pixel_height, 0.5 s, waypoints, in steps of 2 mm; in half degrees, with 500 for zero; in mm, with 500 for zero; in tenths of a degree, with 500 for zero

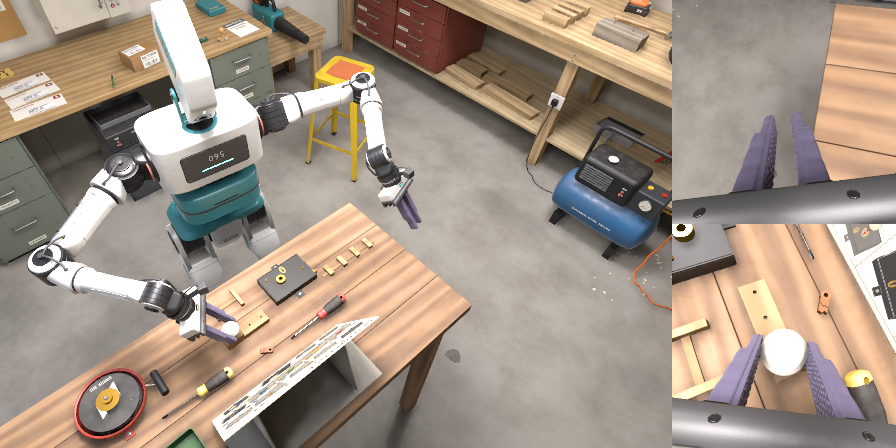R -292 1164 592, 51 85 9, 18 0 -98, 49. L 255 1121 949, 50 82 -29, -50 0 -86, 18. Base. Camera 2103, 0 77 64, 100 0 0

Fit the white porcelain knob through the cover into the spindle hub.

R232316491500500500490 L414221491 B500500500
